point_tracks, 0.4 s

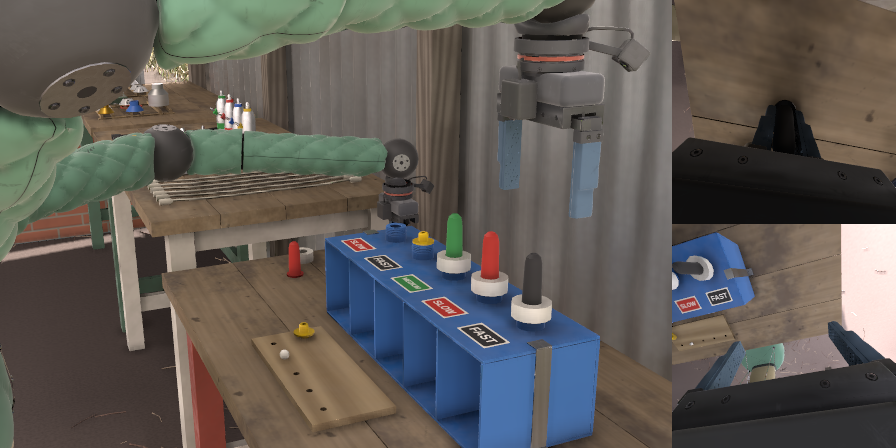R 210 -34 821, 2 96 29, 37 26 -89, 110. L 140 56 1835, 2 96 29, 37 27 -89, 22. Base. Camera 611, -2 -96 -29
0: (548.7, 69.5, 0.785)
1: (506.0, 175.7, 0.878)
2: (583.1, 205.1, 0.763)
10: (397.2, 196.6, 1.800)
11: (401.1, 250.5, 1.816)
12: (392.9, 245.0, 1.854)
base: (0.000, 0.000, 0.000)

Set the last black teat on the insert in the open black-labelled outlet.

0: (548.7, 69.3, 0.786)
1: (506.0, 175.5, 0.879)
2: (583.1, 204.9, 0.763)
10: (399.2, 178.9, 1.749)
11: (403.1, 234.4, 1.766)
12: (395.0, 229.4, 1.802)
